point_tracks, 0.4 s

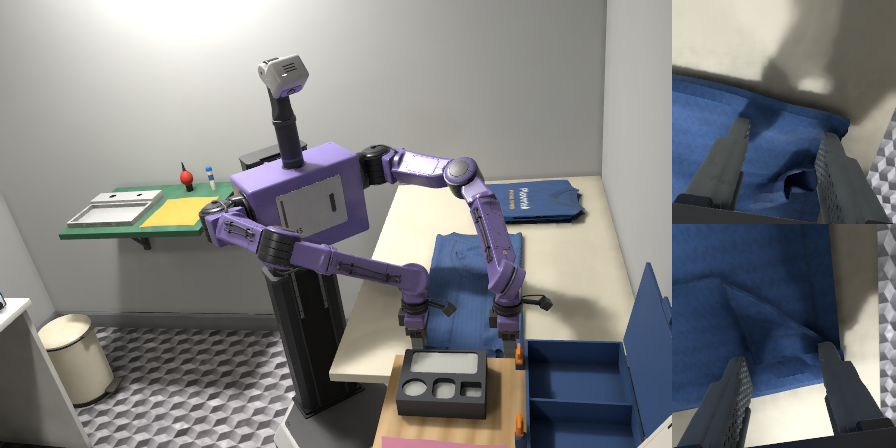R 220 321 1594, 16 89 42, -25 45 -86, 50. L 433 313 1530, 16 88 45, -25 48 -84, 50. Base. Camera 1068, -17 -88 -45
0: (415.3, 308.3, 1.544)
1: (421.9, 338.9, 1.624)
2: (418.3, 355.7, 1.564)
10: (507.3, 309.7, 1.477)
11: (509.1, 358.4, 1.501)
12: (509.3, 340.2, 1.560)
base: (0.000, 0.000, 0.000)

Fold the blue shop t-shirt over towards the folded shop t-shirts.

0: (415.6, 310.3, 1.546)
1: (422.2, 340.8, 1.627)
2: (418.6, 357.6, 1.566)
10: (507.4, 311.8, 1.479)
11: (509.2, 360.4, 1.503)
12: (509.4, 342.2, 1.562)
base: (0.000, 0.000, -0.001)
